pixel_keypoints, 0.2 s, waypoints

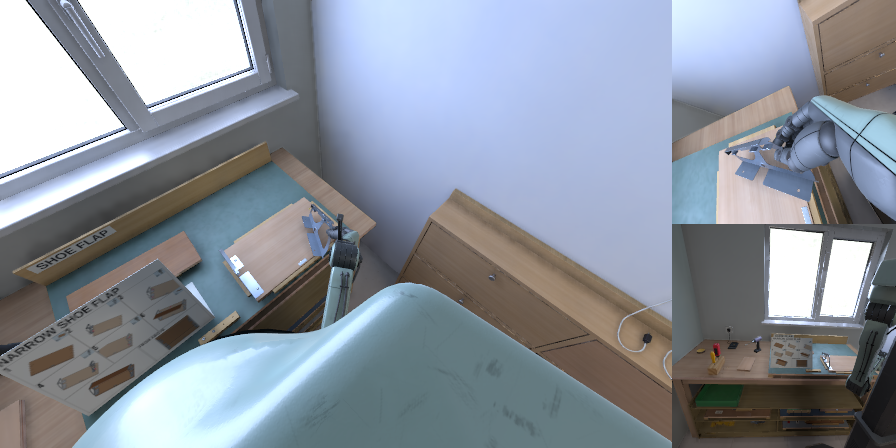R -17 30 910, -60 -19 78, 78 5 62, 0, tips 20 50 148, 32 65 149, 8 64 150, -13 51 68. Base. Head -52 55. Camera 933, 0 -57 -82

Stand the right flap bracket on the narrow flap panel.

R512517485490506493494505491t504534482i495484493m498482490r500500500 B500500500
